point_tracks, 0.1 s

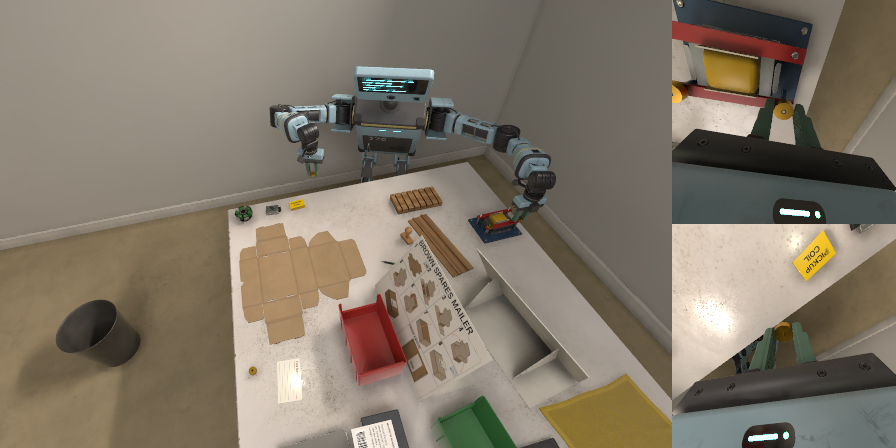R -107 -237 1471, 4 66 75, -98 -11 15, 25. L 776 -27 1353, 3 66 75, 98 -17 11, 27. Base. Camera 1107, -3 -66 -75
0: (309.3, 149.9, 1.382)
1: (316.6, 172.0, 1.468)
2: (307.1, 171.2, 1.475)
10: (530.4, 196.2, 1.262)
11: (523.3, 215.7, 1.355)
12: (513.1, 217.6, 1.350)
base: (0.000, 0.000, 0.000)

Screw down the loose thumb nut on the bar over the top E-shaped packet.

0: (309.3, 149.9, 1.381)
1: (314.0, 171.8, 1.470)
2: (309.8, 171.4, 1.473)
10: (530.5, 196.3, 1.262)
11: (524.7, 215.5, 1.356)
12: (512.0, 218.1, 1.348)
